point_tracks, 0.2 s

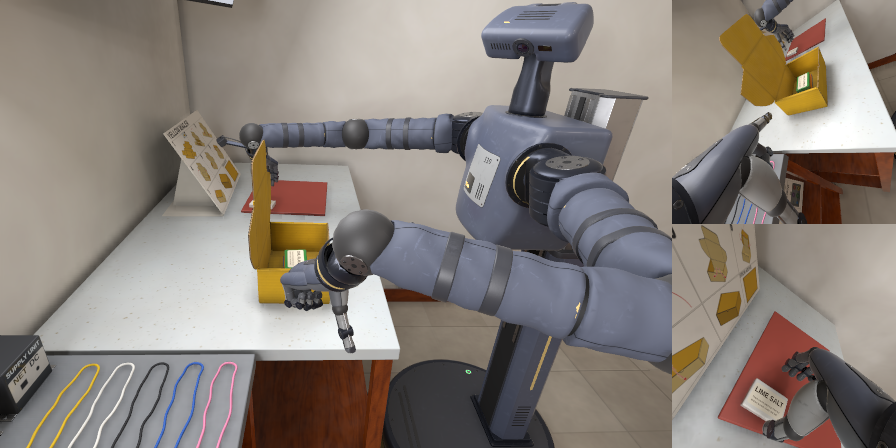R -252 -123 1282, -4 90 43, 12 -42 90, 74, tips 15 2 124, 21 91 126, 4 91 125, -13 92 122, -27 93 108. L -27 148 598, -6 89 46, 57 41 -71, 96, tips 17 31 114, 27 -146 94, 5 -40 64, -9 -38 59, -21 -38 54. Base. Camera 1326, 4 -90 -43
0: (258.2, 151.1, 1.231)
1: (255.5, 191.1, 1.239)
2: (263.8, 181.8, 1.324)
3: (0.015, 0.002, 0.124)
4: (0.021, 0.091, 0.126)
5: (0.004, 0.091, 0.125)
6: (-0.013, 0.092, 0.122)
7: (-0.027, 0.093, 0.108)
10: (321.3, 251.9, 0.543)
11: (339.2, 340.6, 0.556)
12: (299.0, 297.1, 0.639)
13: (0.017, 0.031, 0.114)
14: (0.027, -0.146, 0.094)
15: (0.005, -0.040, 0.064)
16: (-0.009, -0.038, 0.059)
17: (-0.021, -0.038, 0.054)
base: (0.000, 0.000, 0.000)

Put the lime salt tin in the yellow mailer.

0: (258.4, 151.1, 1.230)
1: (255.7, 191.1, 1.239)
2: (263.9, 181.7, 1.324)
4: (0.021, 0.092, 0.126)
5: (0.004, 0.092, 0.125)
7: (-0.027, 0.093, 0.107)
10: (321.7, 251.8, 0.543)
11: (339.6, 340.5, 0.556)
12: (299.4, 297.0, 0.639)
14: (0.027, -0.147, 0.093)
17: (-0.021, -0.037, 0.055)
